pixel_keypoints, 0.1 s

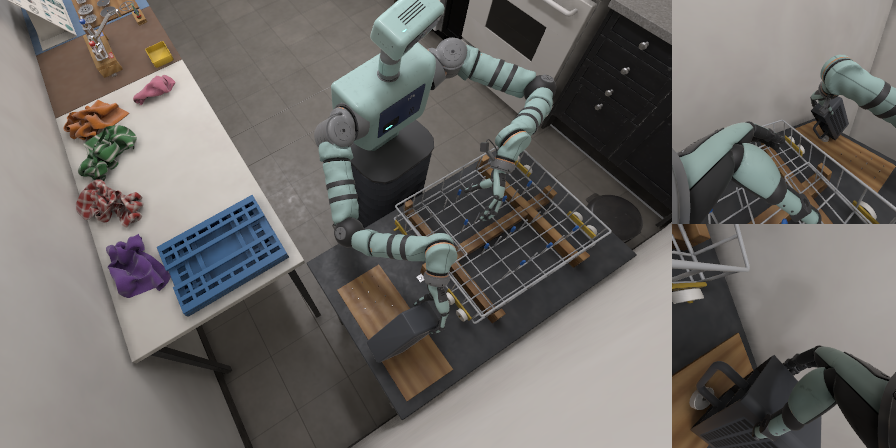R 247 254 1029, -42 65 64, 47 75 -46, 70, tips 12 -1 105, 20 83 106, 6 80 107. L 407 -59 1097, -60 53 59, -30 -84 45, 81, tips 12 10 103, 20 -89 104, 5 -89 105. Base. Camera 2101, -10 -44 -89

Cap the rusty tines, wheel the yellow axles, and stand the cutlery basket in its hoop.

R613602489579619488595654495t500532498i500489502m499479496 L672433498628449498644491498t500500500i500501500m500500500 B500500500
